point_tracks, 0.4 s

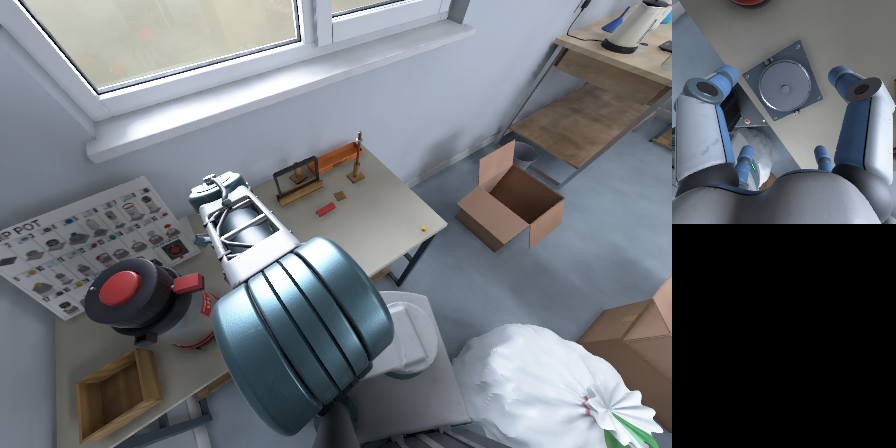R -183 99 605, 0 53 85, 64 -65 41, 150, tips 0 -85 158, 84 0 158, 0 84 158, -84 0 158. Base. Camera 785, 0 -54 -84
0: (248.8, 239.5, 0.504)
1: (236.3, 287.1, 0.571)
2: (287.2, 239.3, 0.640)
3: (0.000, -0.085, 0.158)
4: (0.084, 0.000, 0.158)
5: (0.000, 0.084, 0.158)
6: (-0.084, 0.000, 0.158)
base: (0.000, 0.000, 0.000)

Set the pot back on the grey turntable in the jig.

0: (206.5, 221.3, 0.414)
1: (209.5, 288.3, 0.472)
2: (250.6, 219.9, 0.559)
4: (0.085, 0.000, 0.158)
